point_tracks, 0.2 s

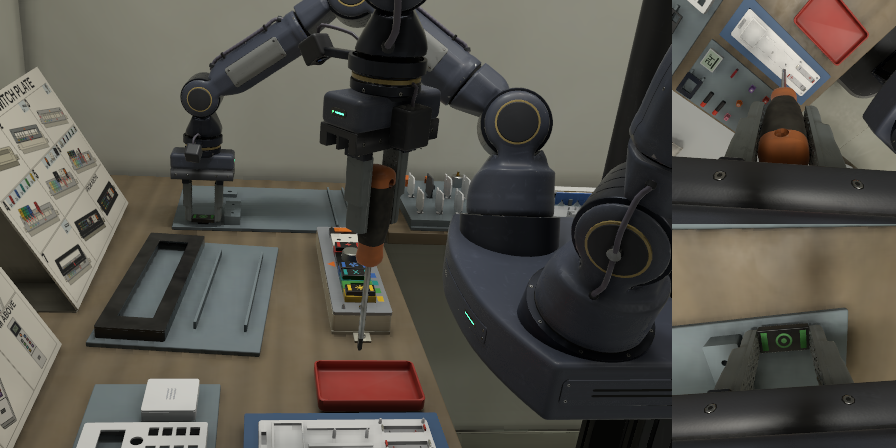R -247 -19 1302, -7 92 38, -99 -3 -9, 42. L 36 -10 675, -7 92 39, 73 -22 65, 33. Base. Camera 529, 7 -92 -38
0: (202.1, 150.7, 1.256)
1: (219.3, 213.2, 1.305)
2: (185.6, 212.0, 1.299)
10: (383.9, 89.7, 0.628)
11: (390.4, 207.4, 0.692)
12: (352.6, 219.1, 0.658)
base: (0.000, 0.000, 0.000)

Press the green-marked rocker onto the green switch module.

0: (201.8, 144.3, 1.251)
1: (216.3, 207.2, 1.299)
2: (187.8, 206.2, 1.294)
10: (383.9, 89.4, 0.628)
11: (379.0, 210.7, 0.681)
12: (364.7, 215.1, 0.668)
